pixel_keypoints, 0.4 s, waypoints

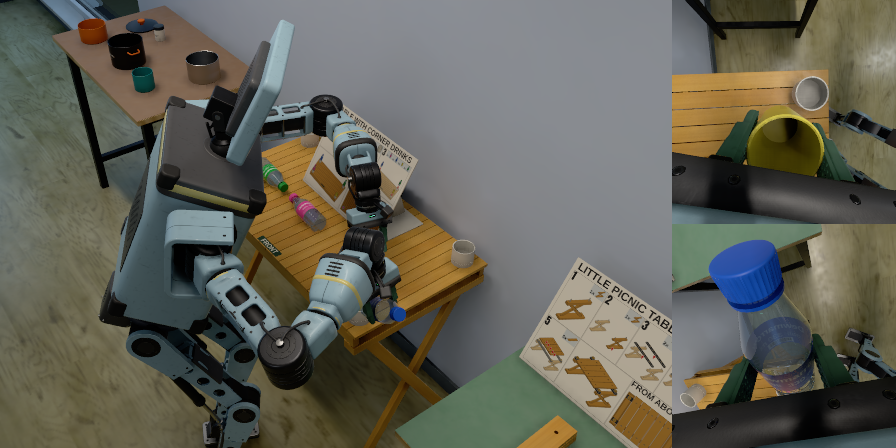R 108 201 1725, 23 76 61, -82 49 -30, 56. L 98 69 2000, 11 92 38, -93 22 -28, 56. Base. Camera 2251, -1 -77 -63

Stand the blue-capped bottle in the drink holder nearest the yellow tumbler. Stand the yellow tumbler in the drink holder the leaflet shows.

R535572499556616498533638500 L514492505507558505530549504
